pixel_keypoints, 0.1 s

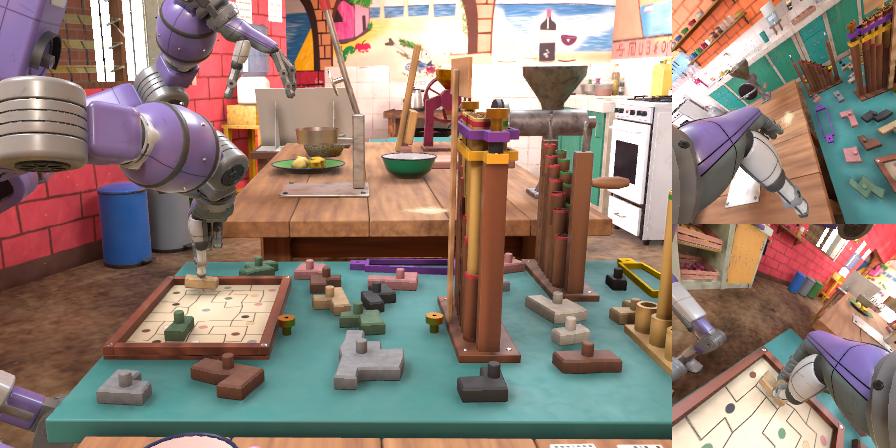R -226 72 1109, -5 97 23, -27 -23 93, 2, tips 17 34 125, 17 57 127, 7 45 63, -10 44 55. L -144 -250 1246, 1 97 22, -97 6 -22, 96, tips 15 12 123, 21 -106 124, 4 -106 125, -13 -107 122. Base. Camera 1128, -1 -97 -22

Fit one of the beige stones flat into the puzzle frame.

R366462501366569503365564499t503517495i502482493m500500500r500500500 L421204500 B500500500
